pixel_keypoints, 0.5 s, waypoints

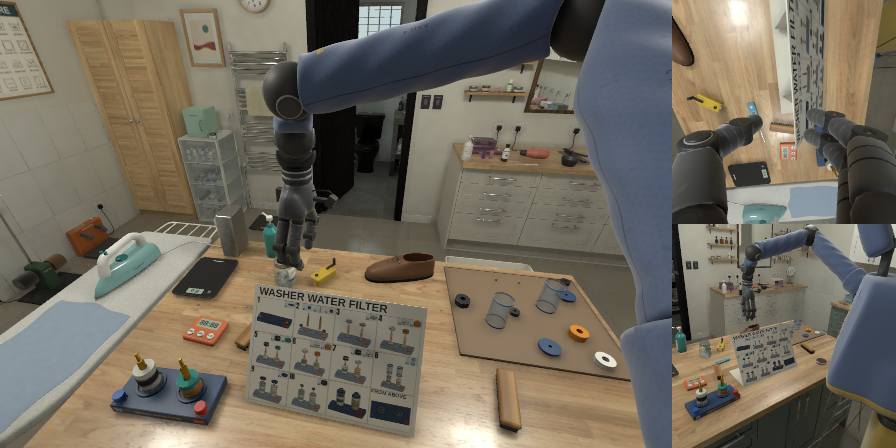R -81 63 713, -1 86 51, -35 48 -81, 56, tips 0 -40 177, 15 39 178, -15 38 178. Base. Camera 787, 0 -86 -51

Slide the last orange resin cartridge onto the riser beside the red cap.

R542475551542526548534554544t500500500i500500500m500500500 B500500500
